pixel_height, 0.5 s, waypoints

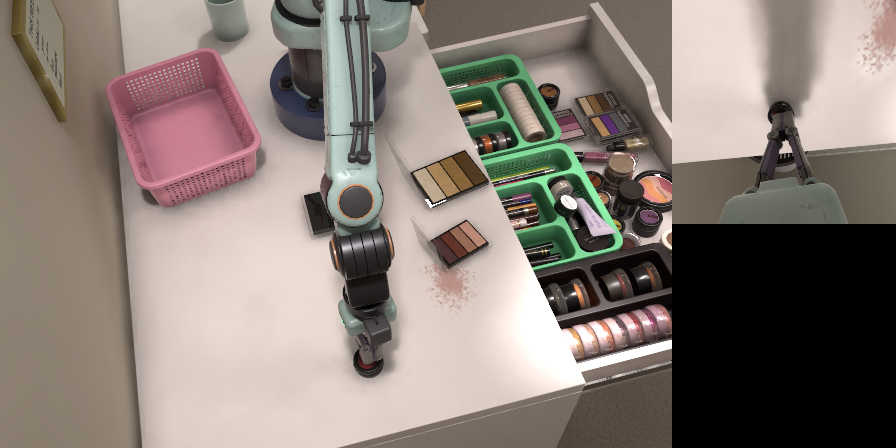R -20 764 378, 0 100 0, 93 0 36, 0. Camera 799, -6 81 59, 100 8 0

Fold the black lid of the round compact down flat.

R371351023500500500500
